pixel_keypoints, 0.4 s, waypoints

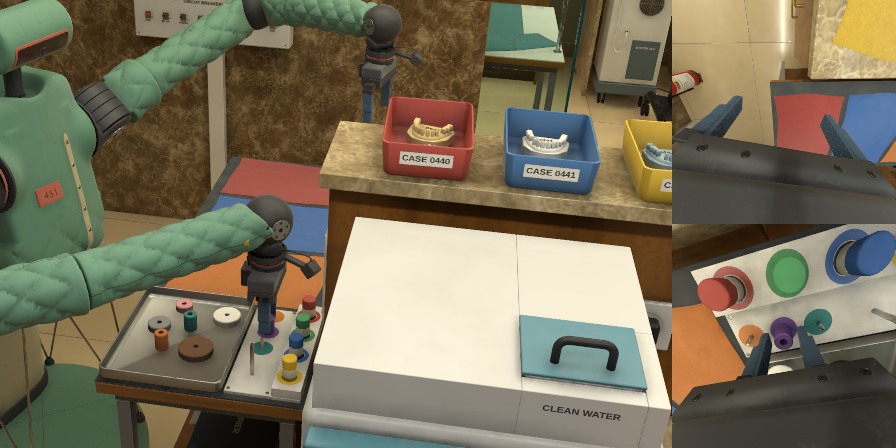R -125 175 1647, -4 87 49, -16 48 -86, 37. L 97 -275 2164, -4 87 49, -39 44 -81, 110. Base. Camera 998, 4 -87 -49

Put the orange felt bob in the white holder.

R425540492429611493421637492 L543256500530341500548314500 B500500500
